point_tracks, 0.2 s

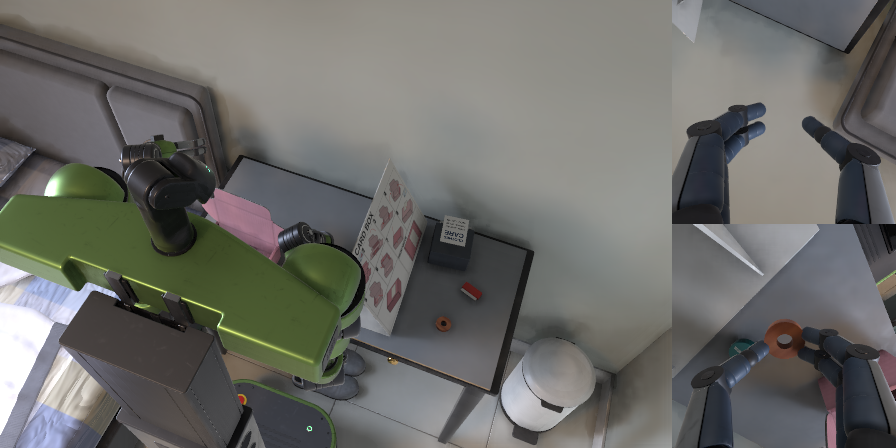R -47 125 1767, -1 54 84, -82 48 -32, 32, tips 0 -25 145, 12 27 147, -12 22 146. L -385 -215 1626, 59 -25 77, -80 -12 58, 40, tips 0 29 145, 12 -28 147, -12 -28 146. Base. Camera 1633, 1 -55 -84
0: (318.5, 244.9, 1.666)
1: (326.2, 261.1, 1.775)
2: (311.7, 269.9, 1.759)
3: (0.000, -0.025, 0.145)
4: (0.012, 0.027, 0.147)
5: (-0.012, 0.022, 0.146)
10: (157.0, 150.7, 1.534)
11: (186.1, 143.6, 1.643)
12: (200.7, 144.4, 1.608)
13: (0.000, 0.029, 0.145)
14: (0.012, -0.028, 0.147)
15: (-0.012, -0.028, 0.146)
base: (0.000, 0.000, 0.000)

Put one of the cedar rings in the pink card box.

0: (296.0, 246.1, 1.633)
1: (301.7, 261.5, 1.744)
2: (292.4, 269.6, 1.730)
3: (0.000, -0.014, 0.142)
4: (0.012, 0.015, 0.144)
5: (-0.012, 0.015, 0.144)
10: (156.8, 150.9, 1.533)
11: (185.9, 143.7, 1.642)
12: (200.5, 144.5, 1.607)
14: (0.012, -0.027, 0.147)
